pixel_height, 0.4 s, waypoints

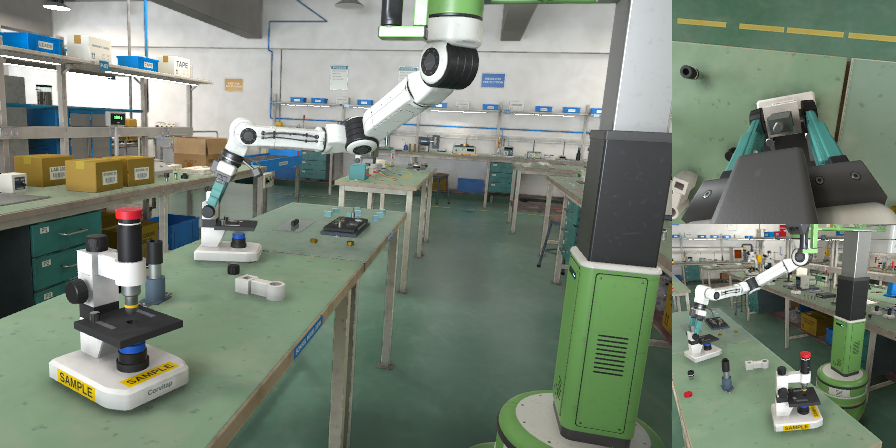R -353 247 1597, -37 93 -2, -4 1 100, 57. Base. Camera 422, 1 19 98, 100 -5 0

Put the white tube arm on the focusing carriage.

R215197182500500500500 B499500500
